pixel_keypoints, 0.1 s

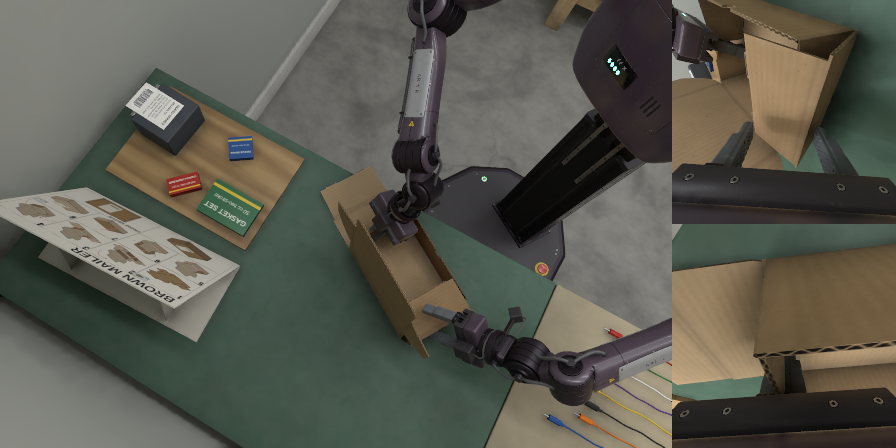R 83 30 1205, -45 47 76, 47 85 -25, 2. L 203 208 1083, -72 -20 67, 29 78 55, 70. Base. Camera 1974, 3 -30 -95

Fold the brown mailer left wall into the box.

R562481508533514506536522508 L641655495596657496586614511 B500500500
